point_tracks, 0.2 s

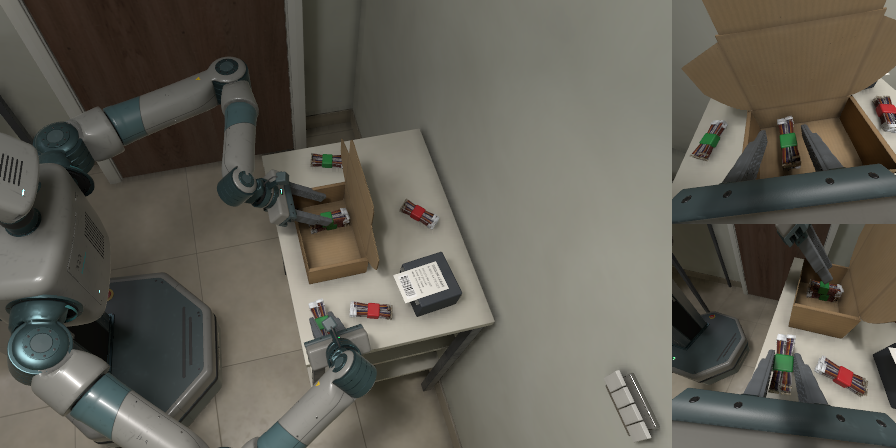R -31 227 1278, -25 -22 94, 94 -28 18, 34. L -33 -38 1396, 73 17 66, 22 86 -47, 63. Base. Camera 1296, 3 -48 -88
0: (334.1, 341.7, 1.165)
1: (310.5, 323.5, 1.273)
2: (332.5, 316.4, 1.283)
10: (284.8, 198.6, 1.317)
11: (325.3, 222.1, 1.377)
12: (318.5, 194.7, 1.415)
base: (0.000, 0.000, 0.000)

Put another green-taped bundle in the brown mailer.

0: (328.6, 330.2, 1.148)
1: (318.5, 307.4, 1.262)
2: (327.6, 306.4, 1.264)
10: (286.9, 172.5, 1.312)
11: (326.6, 201.6, 1.364)
12: (323.1, 173.7, 1.407)
